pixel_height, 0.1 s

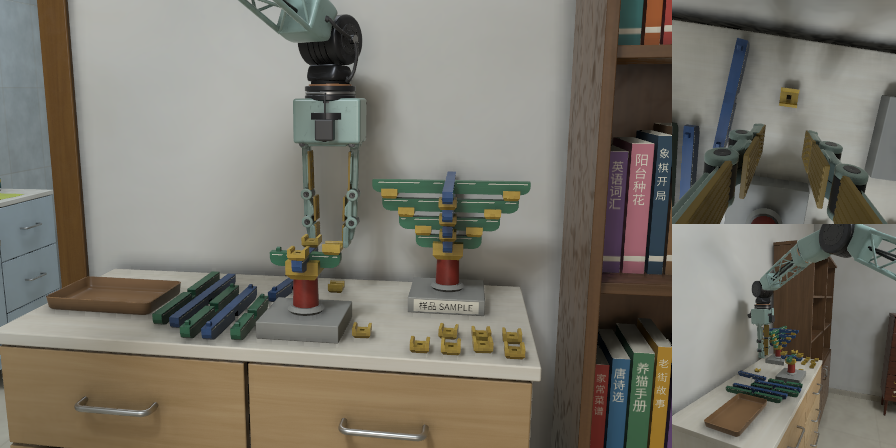R -11 255 1223, 0 100 -1, 98 0 -18, 45. Camera 378, 0 19 98, 100 1 0

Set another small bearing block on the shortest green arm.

R334246089502500499500
